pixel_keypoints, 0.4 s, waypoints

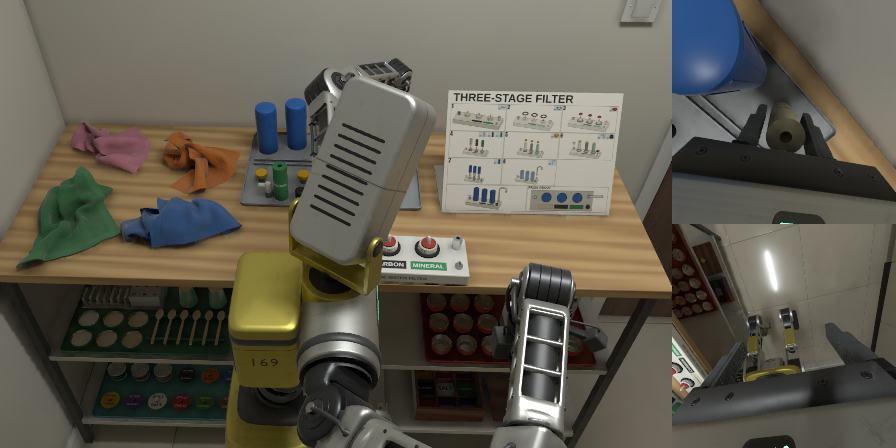R 263 234 955, -1 72 69, -1 69 -72, 110. L 121 -259 1759, -14 55 82, 84 -37 39, 47. Base. Camera 1938, 1 -72 -69

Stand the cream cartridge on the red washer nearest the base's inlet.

L552308496549350494537359499 B500500500
